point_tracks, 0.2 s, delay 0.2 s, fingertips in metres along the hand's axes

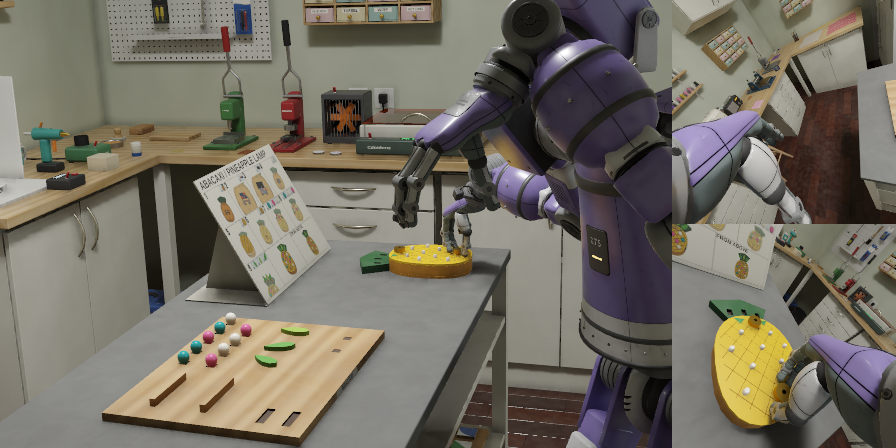R 278 56 2280, 6 96 26, -47 -21 86, 30, tips 15 24 124, 23 70 126, 6 69 125, -10 41 66. L 129 -19 1159, 4 97 26, 93 -13 35, 96, tips 15 12 123, 21 -106 124, 4 -106 125, -13 -107 122. Base. Camera 1569, -4 -96 -26
0: (455.8, 196.6, 2.248)
1: (463.6, 250.3, 2.258)
2: (451.0, 245.3, 2.302)
3 thumb: (0.015, 0.024, 0.124)
4 index: (0.023, 0.070, 0.126)
5 middle: (0.006, 0.069, 0.125)
6 ring: (-0.010, 0.041, 0.066)
10: (445.6, 103.0, 1.129)
11: (490.4, 200.3, 1.180)
12: (401.3, 212.7, 1.139)
13 thumb: (0.015, 0.012, 0.123)
14 index: (0.021, -0.106, 0.124)
15 middle: (0.004, -0.106, 0.125)
16 ring: (-0.013, -0.107, 0.122)
base: (0.000, 0.000, 0.000)

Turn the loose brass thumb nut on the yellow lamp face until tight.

0: (456.4, 195.9, 2.251)
1: (468.5, 247.3, 2.277)
2: (446.3, 247.0, 2.287)
4 index: (0.023, 0.069, 0.126)
10: (445.4, 103.0, 1.129)
11: (490.2, 200.2, 1.180)
12: (401.1, 212.6, 1.139)
